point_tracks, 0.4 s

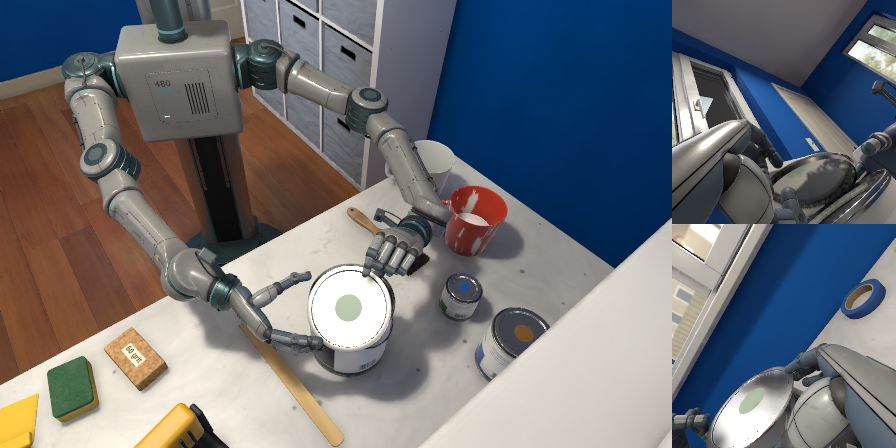R -42 142 740, 97 -16 17, 22 88 -43, 93, tips 15 -10 122, 21 103 119, 4 105 123, -13 105 120, -28 102 98. L 49 97 734, -52 82 -24, 19 38 90, 10, tips 18 -27 104, 18 -68 106, 6 -37 87, -8 -31 78, -19 -32 71. Camera 815, 2 -66 -75
0: (237.2, 322.8, 0.719)
1: (303.2, 276.8, 0.764)
2: (316.6, 341.9, 0.716)
3: (0.015, -0.010, 0.122)
4: (0.021, 0.103, 0.119)
5: (0.004, 0.105, 0.123)
6: (-0.013, 0.105, 0.120)
7: (-0.028, 0.102, 0.098)
10: (399.9, 221.9, 0.762)
11: (365.8, 283.7, 0.748)
12: (363.3, 278.8, 0.720)
13: (0.018, -0.027, 0.104)
14: (0.018, -0.068, 0.106)
15: (0.006, -0.037, 0.087)
16: (-0.008, -0.031, 0.078)
17: (-0.019, -0.032, 0.071)

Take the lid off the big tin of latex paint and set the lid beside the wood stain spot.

0: (237.1, 322.9, 0.719)
1: (303.2, 276.9, 0.764)
2: (316.6, 342.0, 0.716)
4: (0.022, 0.103, 0.119)
5: (0.004, 0.105, 0.124)
10: (399.9, 221.9, 0.762)
11: (365.4, 283.0, 0.743)
12: (363.7, 279.6, 0.724)
13: (0.018, -0.032, 0.104)
14: (0.019, -0.059, 0.104)
16: (-0.009, -0.031, 0.078)
17: (-0.018, -0.032, 0.071)
